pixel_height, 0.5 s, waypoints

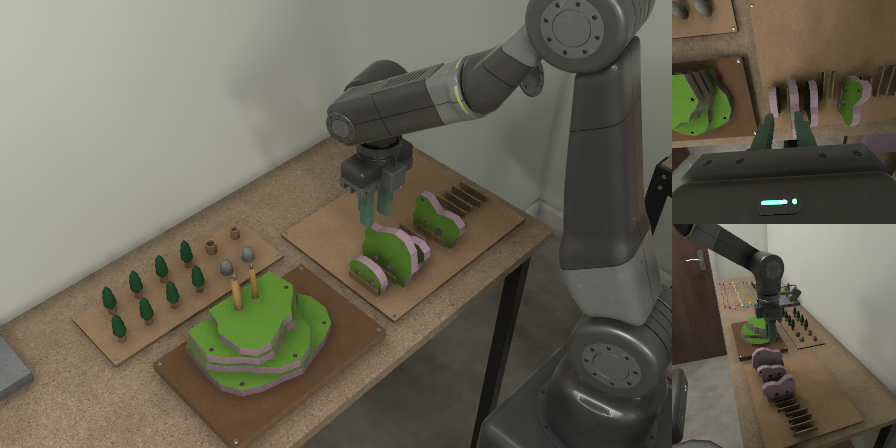R 56 834 916, 0 100 0, 72 0 69, 28. Base. Camera 972, 0 68 73, 100 1 0

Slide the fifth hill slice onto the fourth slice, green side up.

R387231093500500500500 B500500500
